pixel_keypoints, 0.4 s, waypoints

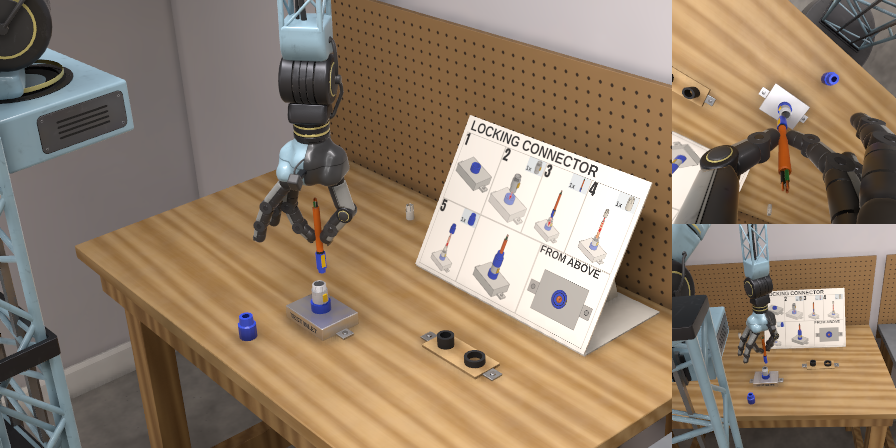R -31 12 1905, 4 88 48, -93 -13 33, 5, tips 0 -17 175, 30 95 176, 0 12 177, -30 95 176. Camera 1071, -8 -88 -46

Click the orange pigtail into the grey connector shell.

R473426507481521507471519506t500522489i500500500m500466480r500500500
